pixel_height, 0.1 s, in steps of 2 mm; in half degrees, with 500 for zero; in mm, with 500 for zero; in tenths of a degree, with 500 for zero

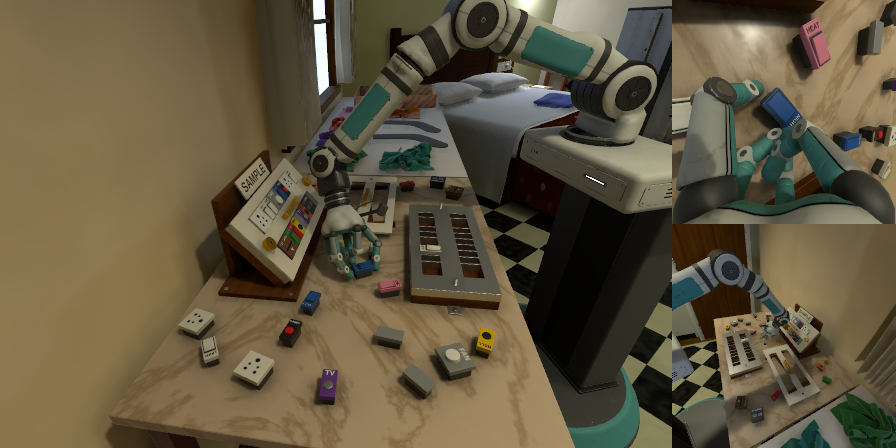R 20 498 633, 20 81 -55, -94 0 -35, 39, tips 0 -50 148, -20 7 91, 12 17 148, -5 11 146, 14 4 117. Base. Camera 1294, -2 51 86, 100 5 0

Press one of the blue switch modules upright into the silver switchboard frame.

R354270396500500500504t500495500i500499502m500499500r498500500l502501497 B500500500
